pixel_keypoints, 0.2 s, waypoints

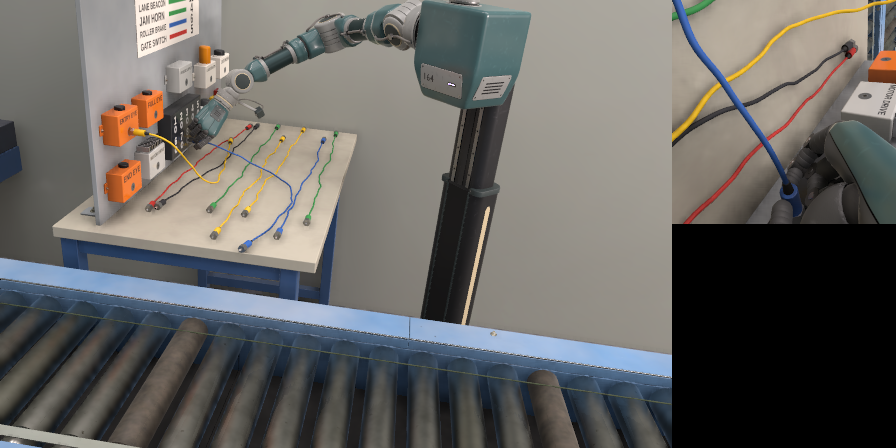R -409 -233 1740, -69 52 49, -6 64 -77, 2, tips 19 36 105, 18 61 107, 6 45 62, -10 44 56, -22 42 51. Base. Camera 1486, 9 -90 -43

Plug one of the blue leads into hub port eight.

R384342499362375501359383497t500499501i500502500m500500500r500500500l500500500 B500500500
